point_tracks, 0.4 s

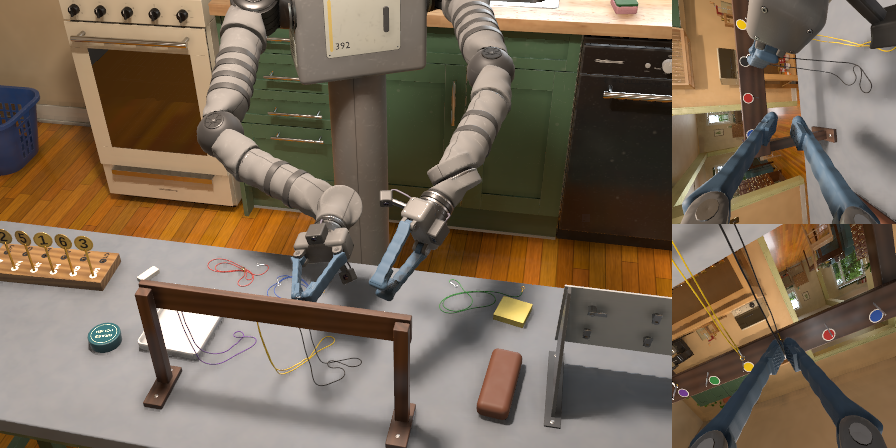R -55 127 1415, -24 62 -75, 92 -10 -38, 1. L 82 108 1442, -54 78 -32, 36 56 75, 20. Camera 1965, -5 -80 -60
0: (320.2, 252.1, 1.504)
1: (296.9, 298.3, 1.418)
2: (308.0, 297.4, 1.411)
10: (417.5, 231.3, 1.481)
11: (386.0, 291.3, 1.457)
12: (378.5, 279.8, 1.427)

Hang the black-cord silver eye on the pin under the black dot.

0: (319.1, 257.1, 1.501)
1: (295.9, 303.6, 1.415)
2: (306.6, 302.9, 1.408)
10: (417.5, 231.3, 1.481)
11: (385.9, 291.3, 1.457)
12: (378.5, 279.8, 1.427)
